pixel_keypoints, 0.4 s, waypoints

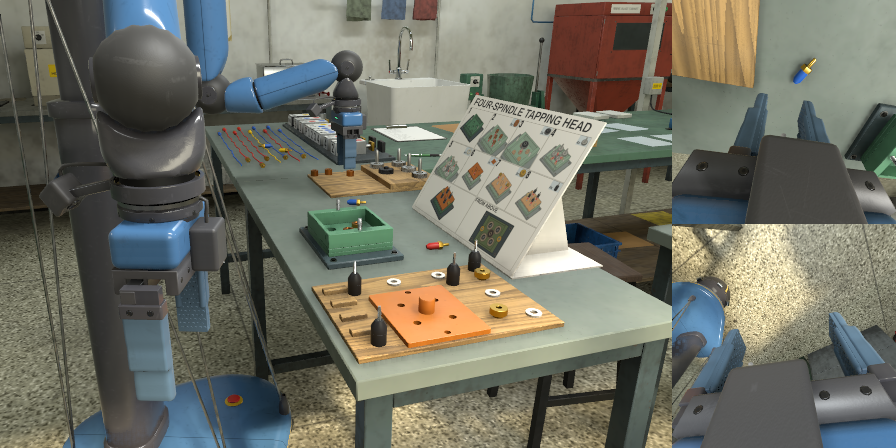R -136 106 482, 0 94 33, -4 33 -94, 94. L 25 -152 1378, 1 95 32, 30 31 -90, 36. Base. Camera 415, 0 -94 -33

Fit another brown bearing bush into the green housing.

R326484500 L512333604515403603509397600 B500500500
